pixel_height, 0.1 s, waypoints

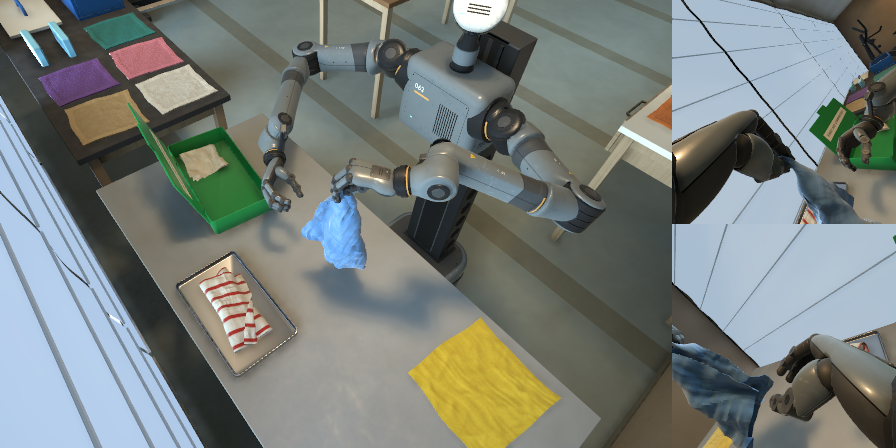R -96 880 756, 72 21 -67, -68 -2 -74, 28, tips 17 25 124, 26 69 124, 6 69 125, -15 69 121. L 32 704 631, -56 82 12, 80 57 -17, 0, tips 12 -43 123, 23 -46 123, 6 -52 127, -13 -48 121. Base. Camera 1106, 2 80 60, 100 -3 0

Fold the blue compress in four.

R294204226494498492499t500500499i500500500m500500499r500500500 L341189402500500500500t511463479i498520489m500516491r500500500 B500500500
